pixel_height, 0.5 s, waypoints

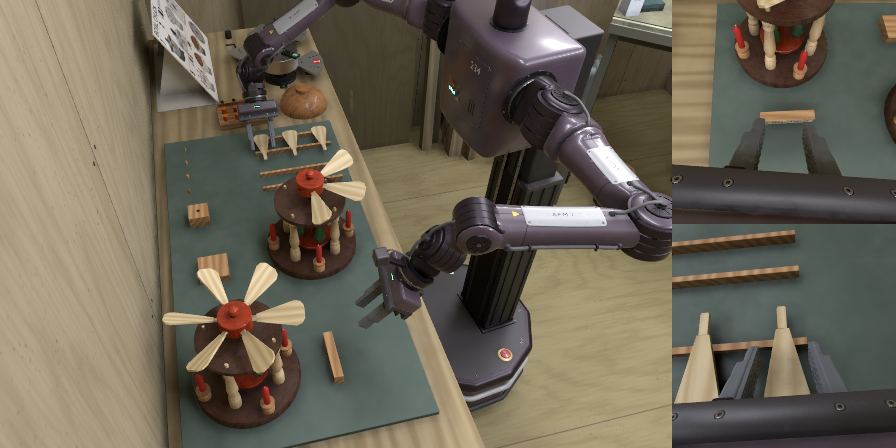R -212 1092 1357, 15 77 -62, -97 0 -23, 48. L 52 930 660, -61 79 -6, -9 0 100, 37. Base. Camera 1127, 0 72 69, 100 0 0

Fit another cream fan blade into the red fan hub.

R262144035500500500452 L364311197 B500500500
